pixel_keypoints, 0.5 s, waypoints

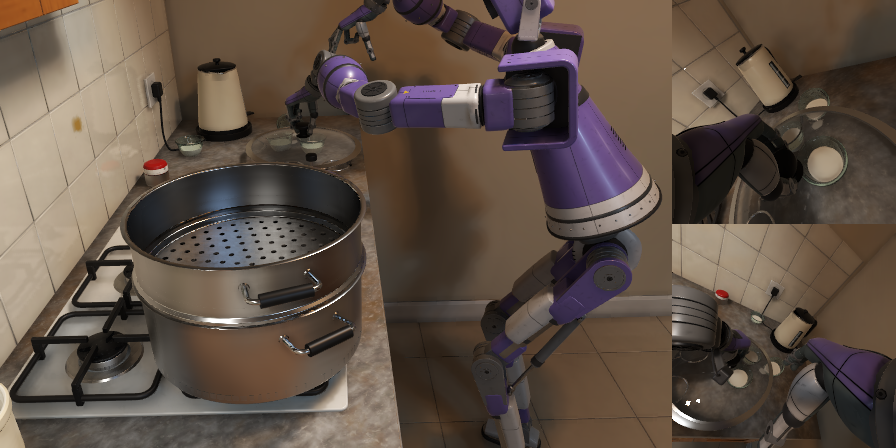R 46 -470 1654, 3 89 46, -94 -14 32, 96, tips 15 -12 123, 23 106 124, 6 106 125, -10 40 66. L -93 -270 1676, 0 87 49, 82 28 -50, 25, tips 15 -24 124, 24 -67 125, 6 -62 125, -10 -40 59. Base. Camera 621, -3 -89 -46

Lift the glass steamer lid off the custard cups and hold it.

R515181500t500500500i500500500m500500500r500500500 L465294500471358502462354497t500491498i499505499m500505497r500498496
